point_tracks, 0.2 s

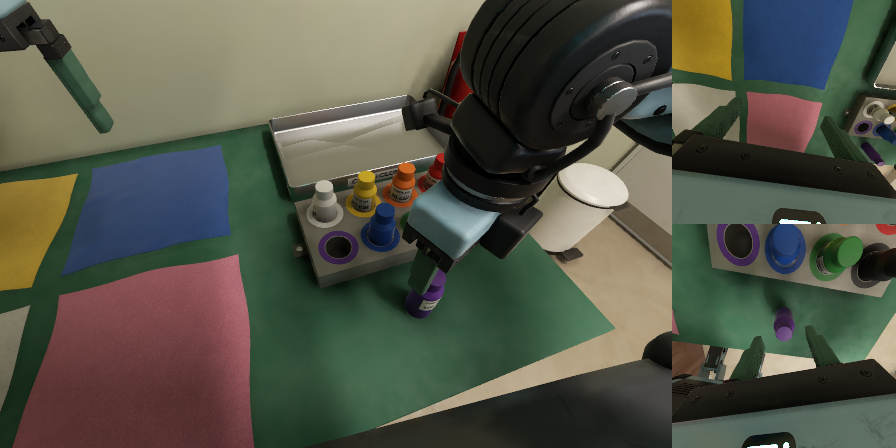R 113 43 315, 0 62 78, 76 -51 40, 58. L -303 -100 292, 0 62 79, 98 -17 13, 110. Base. Head -12 52. Camera 389, 0 -62 -79
0: (482.4, 181.4, 0.221)
1: (415.2, 283.5, 0.299)
2: (459.7, 243.1, 0.331)
10: (-109.9, -31.9, 0.197)
11: (104.0, 116.5, 0.300)
12: (-39.7, 132.2, 0.283)
base: (0.000, 0.000, 0.000)
head: (-0.210, 0.906)

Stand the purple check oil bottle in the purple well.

0: (477.6, 190.2, 0.228)
1: (413.3, 287.6, 0.307)
2: (456.9, 247.6, 0.338)
